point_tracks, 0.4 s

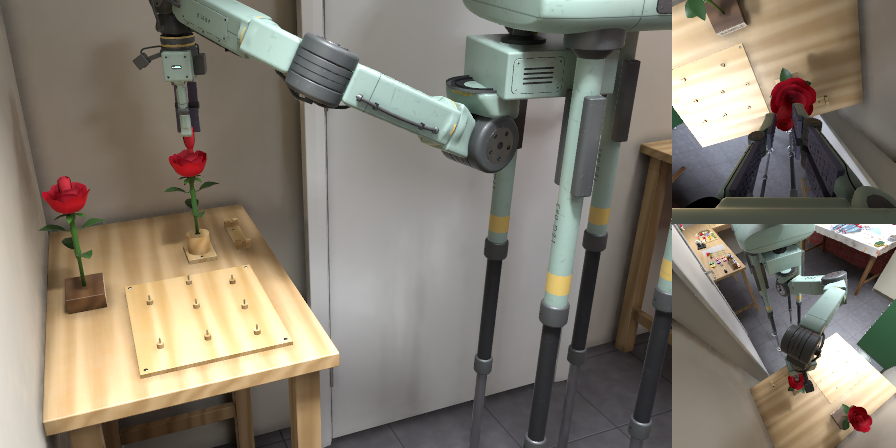R -291 -194 1302, 2 91 41, -5 -40 91, 20. Base. Camera 635, -1 -91 -41
0: (179.4, 62.2, 1.254)
1: (184.7, 126.9, 1.284)
2: (187.9, 121.4, 1.320)
base: (0.000, 0.000, 0.000)

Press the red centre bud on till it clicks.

0: (179.6, 61.9, 1.261)
1: (185.7, 124.8, 1.301)
2: (187.2, 122.1, 1.319)
